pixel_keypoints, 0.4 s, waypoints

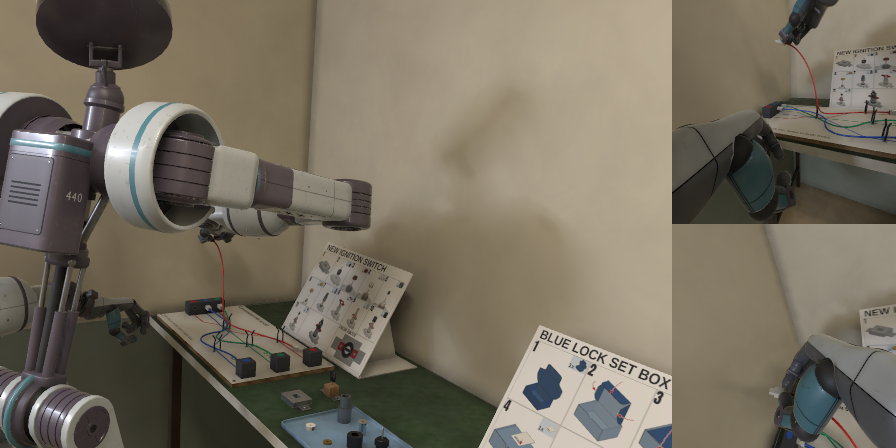R -374 49 2073, -50 51 70, 78 -8 62, 1, tips 24 42 134, 27 71 136, 9 56 78. L -547 319 1907, 52 84 18, -33 39 -86, 10, tips 24 -37 134, 26 -79 136, 9 -54 93. Base. Camera 1481, 6 -98 -17

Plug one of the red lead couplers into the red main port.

R394502515379531518382531515t501508496i502492495m500500500 Lt499500500i500500500m500500500 B500500500
